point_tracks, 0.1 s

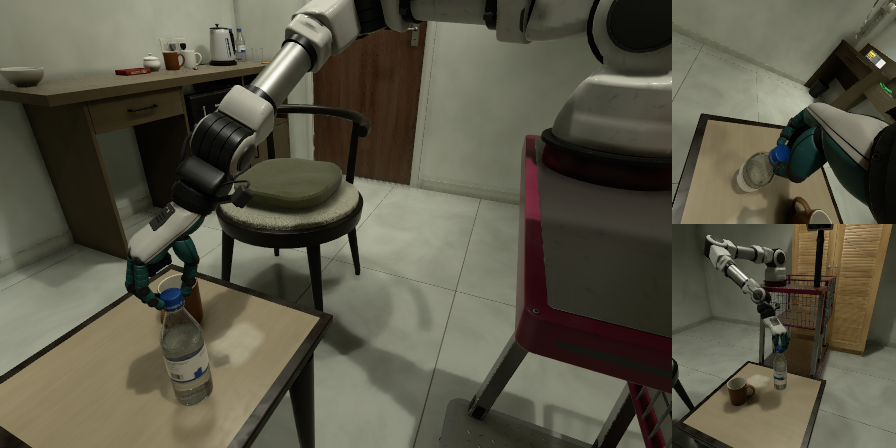R -247 105 557, -1 89 46, -82 26 -51, 22, tips 14 29 124, 23 66 125, 5 66 124, -10 43 56. Camera 572, 1 -88 -47
0: (153.6, 222.1, 0.501)
1: (185.1, 288.1, 0.568)
2: (155.6, 298.1, 0.546)
3: (0.014, 0.029, 0.124)
4: (0.023, 0.066, 0.125)
5: (0.005, 0.066, 0.124)
6: (-0.010, 0.043, 0.056)

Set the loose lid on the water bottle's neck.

0: (154.5, 226.8, 0.505)
1: (181.9, 293.7, 0.567)
2: (162.6, 299.2, 0.555)
3: (0.019, 0.061, 0.111)
4: (0.022, 0.051, 0.120)
5: (0.005, 0.051, 0.119)
6: (-0.010, 0.042, 0.056)
